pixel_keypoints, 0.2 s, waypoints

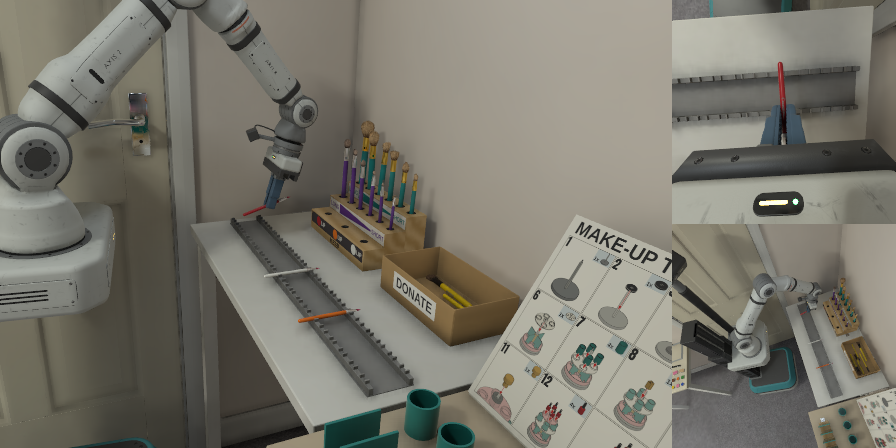R -154 -51 1348, -31 92 24, -43 -36 83, 6. Camera 522, 4 -94 -35

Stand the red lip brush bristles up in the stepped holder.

R446384491441460502437457497
